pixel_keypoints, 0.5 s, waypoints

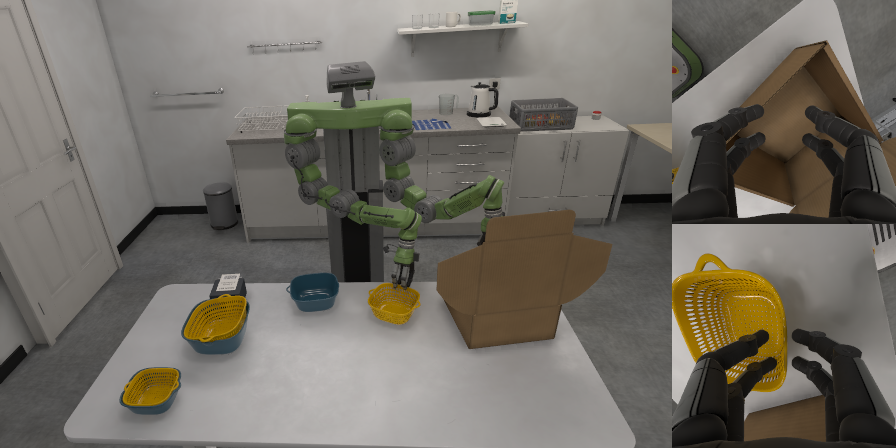R 254 229 1693, -6 96 26, 49 -20 85, 25, tips 18 -24 146, 18 17 146, -18 17 146, -18 -17 146. L 593 109 1627, 19 93 32, 75 7 -66, 45, tips 19 31 147, 18 -30 147, -18 -30 146, -18 31 146. Base. Camera 1102, -6 -88 -47

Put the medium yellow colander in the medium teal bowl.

R567548502563594506566590498t500508500i500491500m500491500r500509500 L656498500669544498649541502t500500500i500500500m500501500r500500500 B500500500
